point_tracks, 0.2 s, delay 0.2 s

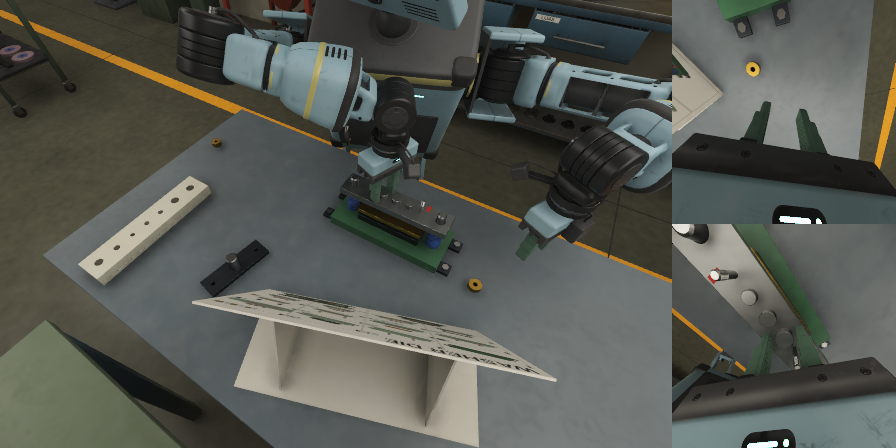R 101 -69 724, 2 61 79, -82 46 -34, 33. L 359 43 615, 2 61 79, 87 -40 29, 37. Base. Camera 650, -2 -61 -79
0: (387.9, 146.8, 0.629)
1: (391.4, 185.7, 0.733)
2: (372.5, 196.3, 0.715)
10: (566.3, 203.0, 0.520)
11: (542.6, 240.0, 0.623)
12: (520.7, 253.0, 0.606)
base: (0.000, 0.000, 0.000)

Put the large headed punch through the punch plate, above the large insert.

0: (387.7, 146.3, 0.627)
1: (392.1, 184.7, 0.732)
2: (371.2, 196.3, 0.713)
10: (566.5, 203.3, 0.520)
11: (542.7, 240.2, 0.623)
12: (520.9, 253.2, 0.606)
